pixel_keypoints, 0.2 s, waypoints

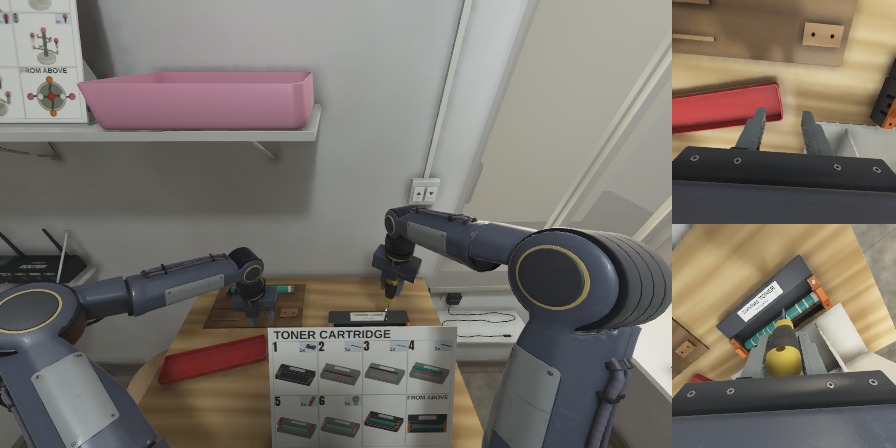R 152 176 663, 0 81 59, 85 31 -43, 32. L -214 277 700, 0 81 59, 100 -1 1, 42. Base. Camera 764, 0 -81 -59

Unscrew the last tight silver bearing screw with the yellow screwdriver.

R568547497559591492564598505 L417601500 B500500500
